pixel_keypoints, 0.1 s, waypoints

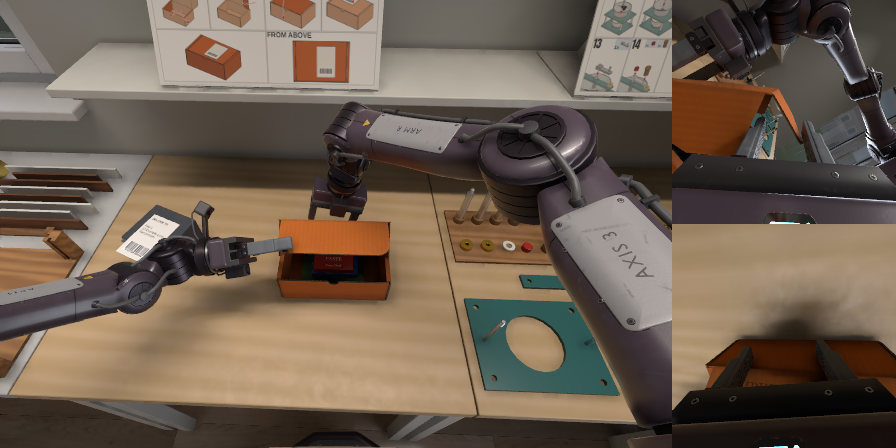R -13 0 752, -21 63 75, 98 15 14, 80. L -86 35 571, 99 -16 0, -1 -7 -100, 45. Base. Head 0 51. Camera 650, 0 -63 -78

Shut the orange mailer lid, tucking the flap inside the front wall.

R504444502473495501512503500 L383542484446524481453529491 B500500500 E501501
